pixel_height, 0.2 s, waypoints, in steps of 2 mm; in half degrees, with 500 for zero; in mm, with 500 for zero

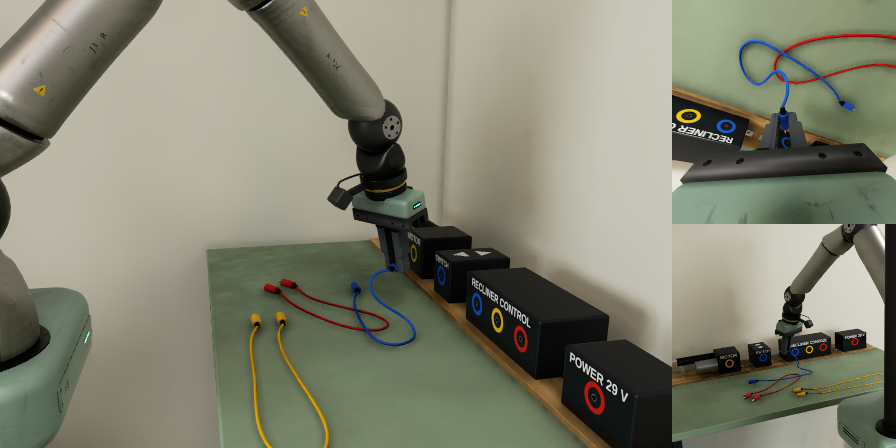R 96 281 924, 18 97 18, -70 0 72, 13. Camera 1160, 0 23 97, 100 0 0

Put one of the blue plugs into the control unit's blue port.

R401266440499519500487
